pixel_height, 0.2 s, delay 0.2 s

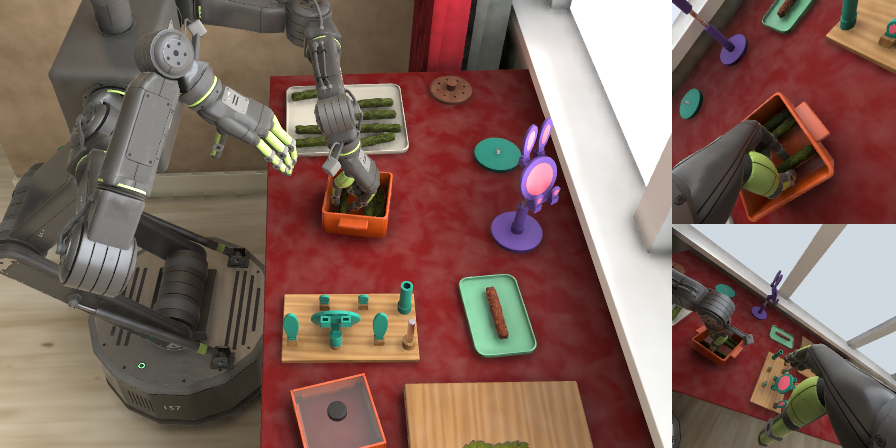R -134 821 845, -1 100 0, 99 1 -11, 96, tips 15 -12 123, 21 106 124, 4 106 125, -13 107 122, -28 104 102. L 13 1116 1008, -39 92 6, -91 -39 13, 7, tips 15 -32 124, 15 -62 126, 6 -44 64, -10 -41 58, -21 -41 52. Base. Camera 1142, 0 76 65, 100 0 0

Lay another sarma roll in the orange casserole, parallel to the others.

R252154320500500500500 L343202026500500500505t500503500i500497500m500500500r500500500l501500500 B500500500
